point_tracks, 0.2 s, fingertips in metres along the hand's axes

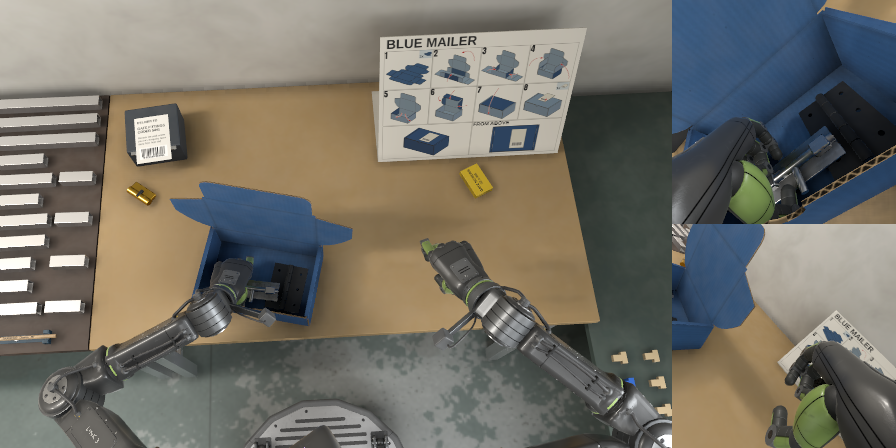R 181 81 1150, -14 8 99, -45 -89 1, 15, tips 17 26 107, 17 68 108, 6 43 74, -10 40 66, -21 39 60. L -195 137 1323, 0 34 94, -18 92 -34, 18, tips 17 -24 106, 17 -68 108, 6 -44 74, -10 -40 66, -22 -40 58. Base. Camera 1290, 0 -35 -94
0: (452.8, 265.7, 1.032)
1: (435.8, 274.7, 1.150)
2: (427.4, 258.2, 1.150)
3 thumb: (0.017, 0.026, 0.107)
4 index: (0.017, 0.068, 0.108)
5 middle: (0.006, 0.043, 0.074)
6 ring: (-0.010, 0.040, 0.066)
7 little: (-0.021, 0.039, 0.060)
10: (236.3, 271.3, 1.211)
11: (242.8, 294.7, 1.317)
12: (246.8, 278.0, 1.330)
13 thumb: (0.017, -0.024, 0.106)
14 index: (0.017, -0.068, 0.108)
15 middle: (0.006, -0.044, 0.074)
16 ring: (-0.010, -0.040, 0.066)
17 little: (-0.022, -0.040, 0.058)
base: (0.000, 0.000, 0.000)

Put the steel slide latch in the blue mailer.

0: (452.9, 265.8, 1.032)
1: (435.8, 274.8, 1.150)
2: (427.4, 258.3, 1.150)
6 ring: (-0.010, 0.041, 0.066)
10: (235.3, 268.8, 1.197)
11: (242.3, 291.5, 1.304)
12: (245.8, 277.0, 1.315)
13 thumb: (0.017, -0.028, 0.105)
14 index: (0.018, -0.063, 0.106)
15 middle: (0.007, -0.044, 0.074)
17 little: (-0.021, -0.039, 0.059)
